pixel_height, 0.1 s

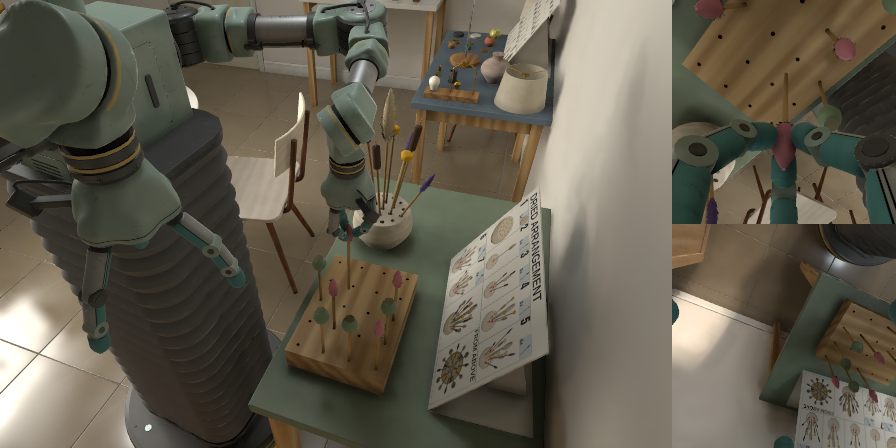R -203 364 328, 0 100 0, 45 0 89, 142, tips 0 -82 147, 71 41 147, -71 41 147. L 3 585 646, 0 100 8, -59 6 -80, 11, tips 0 14 146, 12 -7 146, -11 -7 146. Base. Camera 862, -2 66 75, 100 4 0

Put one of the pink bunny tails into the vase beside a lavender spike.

R159280498 L359220279508477497489t500489495i486508492m513507492
